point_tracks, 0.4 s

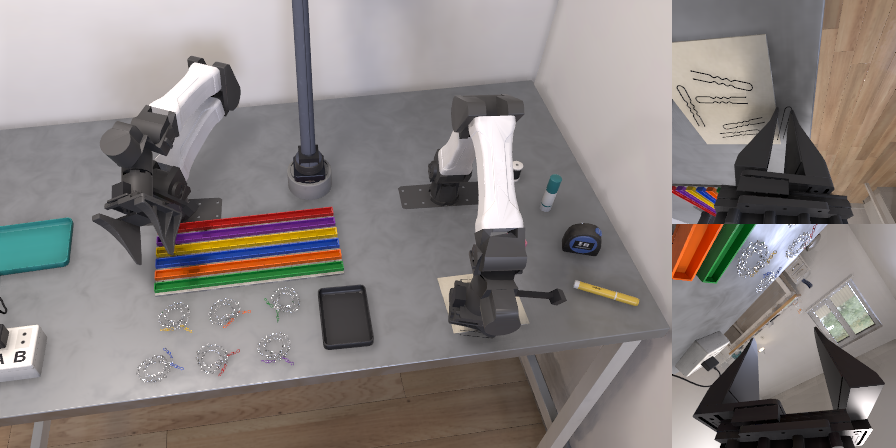R -338 55 1173, 11 93 -36, 88 -26 -40, 75. L 294 199 1186, -5 61 79, -13 78 -61, 16. Camera 1852, 0 -64 -76
0: (152.9, 194.1, 1.216)
1: (134.5, 258.9, 1.192)
2: (173.2, 246.4, 1.154)
10: (508.6, 296.0, 1.090)
11: (491.4, 337.2, 1.175)
12: (491.1, 320.5, 1.196)

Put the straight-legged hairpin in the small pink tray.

10: (508.4, 297.1, 1.092)
11: (491.5, 338.4, 1.176)
12: (491.1, 321.7, 1.198)
